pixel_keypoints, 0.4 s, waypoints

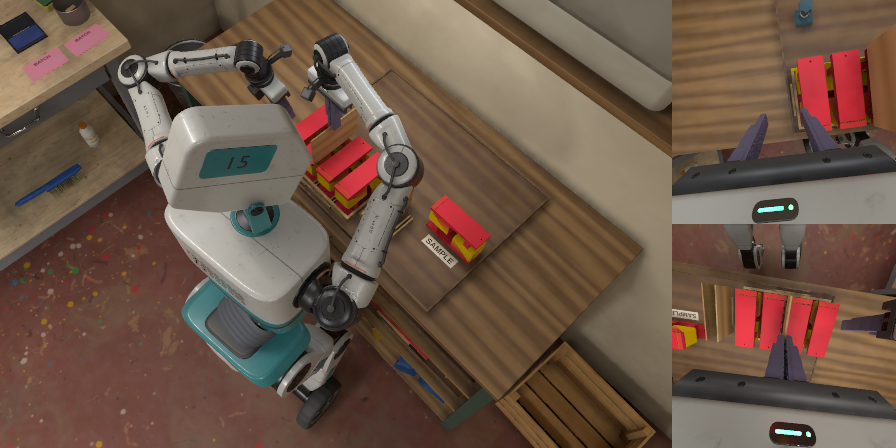R -4 -257 1463, 2 44 90, -67 -66 34, 3. L -148 -321 1582, 21 26 94, 67 67 -34, 62. Base. Camera 1458, -2 -44 -90

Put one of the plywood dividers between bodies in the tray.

R497335553500378550496373548 L432293500455338500436312500 B500500500
